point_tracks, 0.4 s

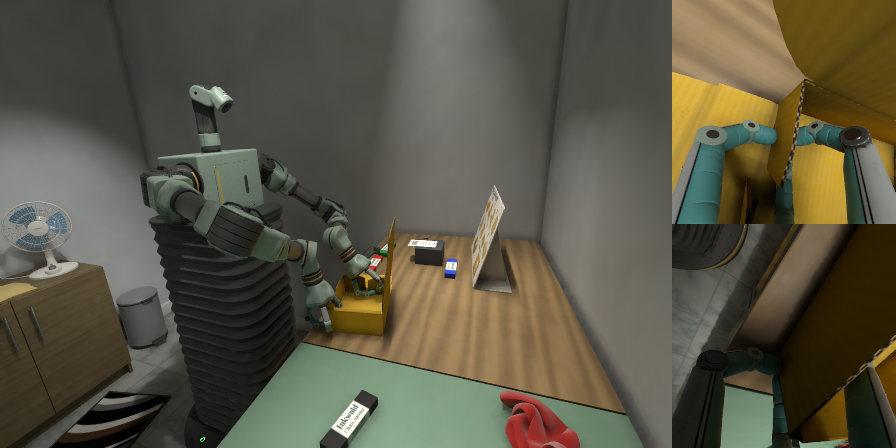R -19 308 923, 30 94 17, 91 -22 -35, 12, tips 0 -13 127, 13 9 131, -14 4 128. L 146 237 1090, 62 78 -4, 37 -35 -86, 16, tips 0 16 133, 15 -9 133, -13 -7 131. Base. Camera 561, -7 -96 -28
0: (316.1, 290.2, 0.903)
1: (323.6, 327.3, 0.929)
2: (333.4, 326.2, 0.918)
3: (0.000, -0.013, 0.127)
4: (0.013, 0.009, 0.131)
5: (-0.014, 0.004, 0.128)
10: (355.2, 263.8, 1.095)
11: (379.2, 290.0, 1.075)
12: (374.2, 291.6, 1.105)
13: (0.000, 0.016, 0.133)
14: (0.015, -0.009, 0.133)
15: (-0.013, -0.007, 0.131)
base: (0.000, 0.000, 0.000)

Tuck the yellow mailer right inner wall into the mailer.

0: (314.3, 290.2, 0.904)
1: (323.6, 327.1, 0.928)
2: (329.8, 326.4, 0.921)
3: (0.000, -0.009, 0.126)
4: (-0.002, 0.005, 0.120)
5: (0.003, 0.000, 0.115)
10: (354.3, 263.1, 1.096)
11: (378.6, 289.0, 1.074)
12: (373.1, 290.8, 1.108)
13: (0.000, 0.015, 0.132)
14: (0.015, -0.008, 0.133)
15: (-0.018, -0.012, 0.135)
